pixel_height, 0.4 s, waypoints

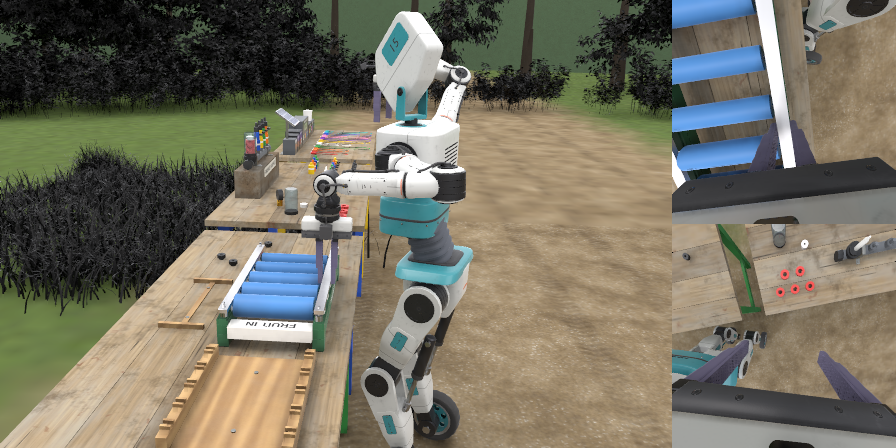R 190 294 2403, 0 100 0, 41 0 91, 128. L -16 610 1489, 0 100 -1, 100 0 -8, 23. Base. Camera 721, 0 29 96, 100 -1 0

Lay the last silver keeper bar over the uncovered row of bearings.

R382116427 L326280103501500500477 B500500500
